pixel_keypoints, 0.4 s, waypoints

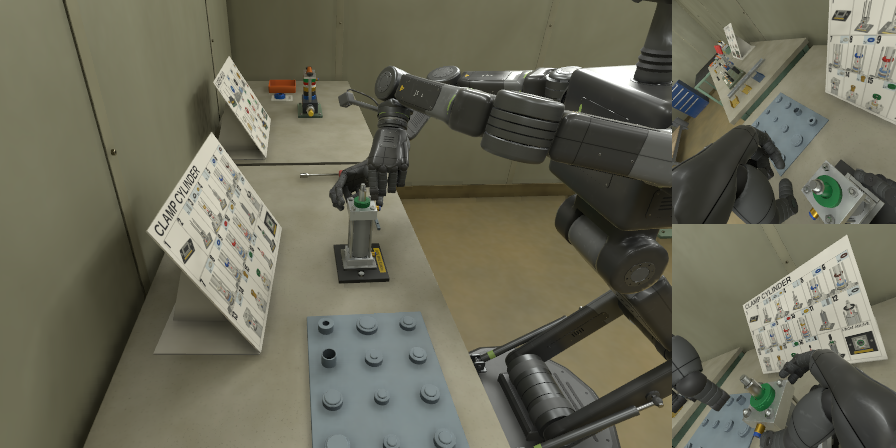R 53 -48 966, 7 79 -61, -100 3 -8, 70, tips 15 4 124, 24 89 126, 7 89 126, -10 42 59, -22 41 53. L 84 -56 892, -2 85 53, 20 -51 84, 5, tips 17 -33 106, 18 -62 108, 7 -44 72, -10 -42 63, -21 -39 58. Base. Camera 614, 2 -85 -53

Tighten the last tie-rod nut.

R515390542541441546499443545t500497500i500504500m500504500r500498508l501498506 L544375501540453503539463498t500500500i500500500m500500501r500501502l500500502 B500500500
